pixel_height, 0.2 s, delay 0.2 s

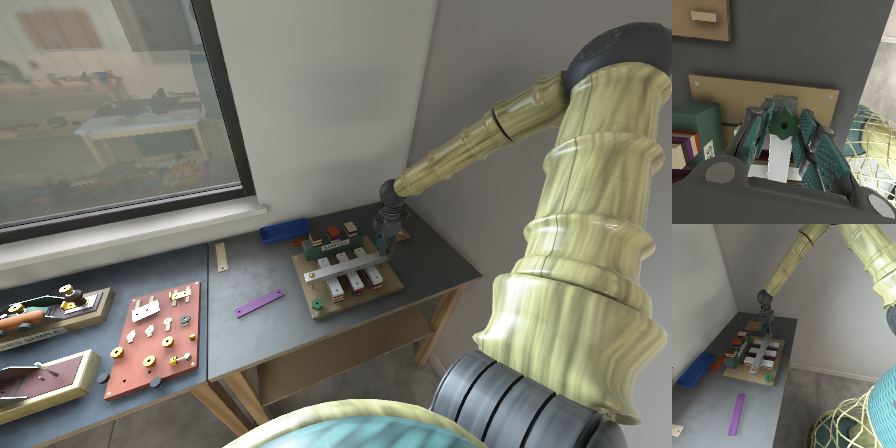R 177 644 655, 0 100 0, 18 0 -98, 34. Base. Camera 758, 0 63 77, 100 0 0

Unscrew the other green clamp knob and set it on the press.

R384246111499402500491 B500500500
